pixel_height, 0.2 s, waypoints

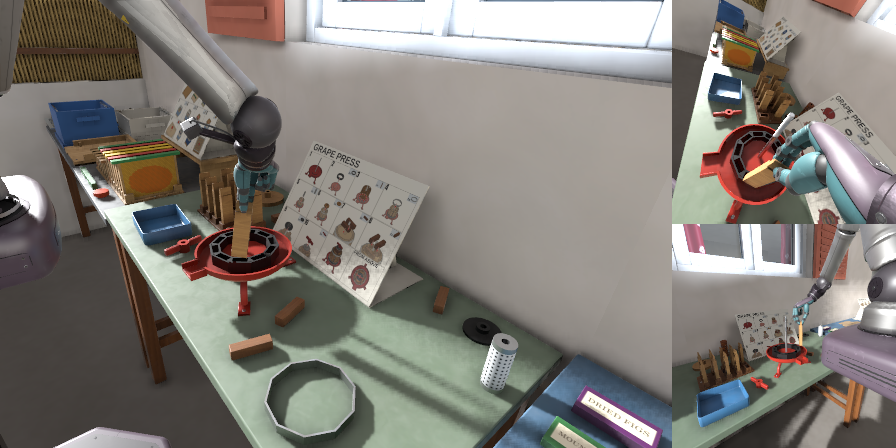R -168 331 716, -16 99 6, -5 -7 100, 1, tips 15 37 124, 25 53 126, 7 53 125, -10 42 56, -22 42 51. Base. Camera 569, 2 46 89, 100 -5 0

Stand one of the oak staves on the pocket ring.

R243205234500499500499t503523491i497490496m499489494r500500500l501498501 B500500500
